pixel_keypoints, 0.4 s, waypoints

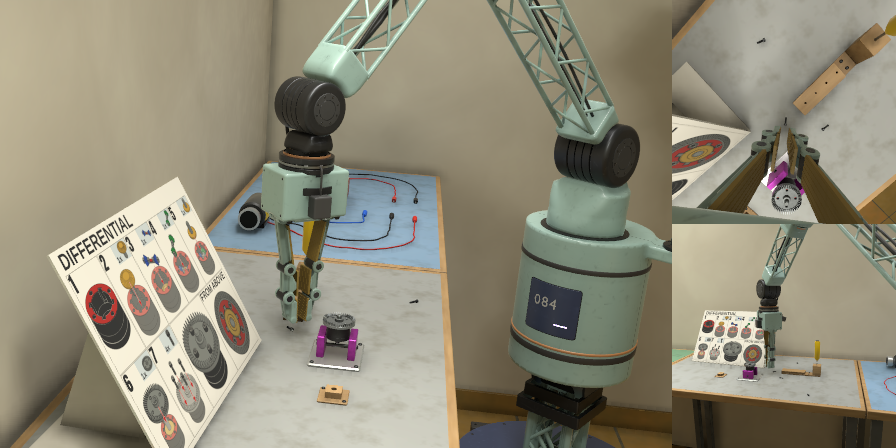R -65 138 1432, -7 96 28, 85 -9 52, 15. Base. Camera 584, 7 -96 -28

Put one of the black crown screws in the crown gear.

R464544506452646507467642505 B500500500
